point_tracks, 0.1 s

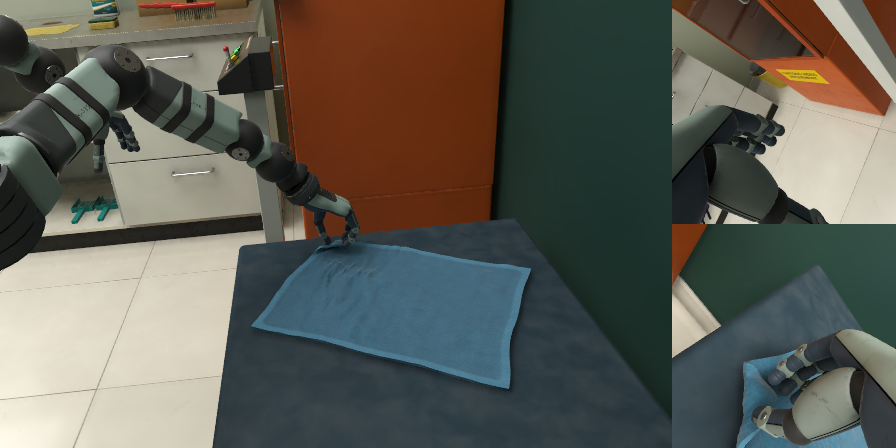R 0 27 1105, 7 87 48, 99 -14 10, 21, tips 12 23 104, 18 56 105, 3 56 105, -10 56 102. L -389 -120 1023, 7 88 47, -32 47 -82, 81, tips 13 10 103, 18 -89 104, 3 -89 105, -11 -90 102. Camera 581, -7 -88 -48
0: (330.3, 180.2, 1.047)
1: (324.7, 238.5, 1.103)
2: (345.5, 235.6, 1.107)
3: (0.012, 0.023, 0.104)
4: (0.018, 0.056, 0.105)
5: (0.003, 0.056, 0.105)
6: (-0.010, 0.056, 0.102)
10: (98.1, 88.7, 0.966)
11: (97.1, 166.5, 0.981)
12: (133.1, 145.3, 1.064)
13: (0.013, 0.010, 0.103)
14: (0.018, -0.089, 0.104)
15: (0.003, -0.089, 0.105)
16: (-0.011, -0.090, 0.102)

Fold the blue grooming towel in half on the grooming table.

0: (325.2, 171.0, 1.049)
1: (318.1, 230.0, 1.104)
2: (342.5, 226.6, 1.109)
3: (0.012, 0.019, 0.104)
4: (0.018, 0.060, 0.105)
5: (0.003, 0.060, 0.105)
6: (-0.010, 0.060, 0.102)
10: (98.0, 88.7, 0.966)
11: (97.1, 166.5, 0.981)
12: (133.1, 145.3, 1.064)
